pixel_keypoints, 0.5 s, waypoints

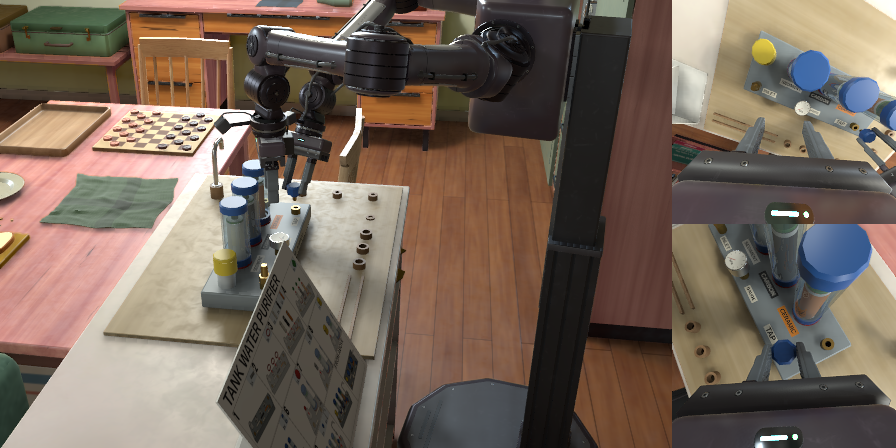R -94 -84 1818, -25 97 5, -86 -25 45, 34. L -125 -67 1554, 0 87 49, -17 -49 86, 54. Base. Camera 922, 0 -87 -49

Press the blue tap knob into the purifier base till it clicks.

R471374503462452507454449498 L433362501433435500437460500 B500500500
